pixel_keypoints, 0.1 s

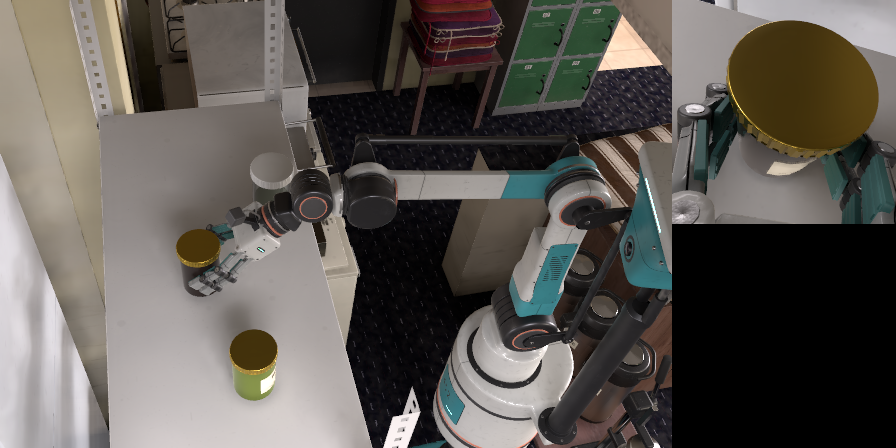R -248 78 1327, -81 50 29, -25 -76 60, 71. Camera 1502, 8 -64 -76

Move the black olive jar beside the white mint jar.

R417502488368577490362525486
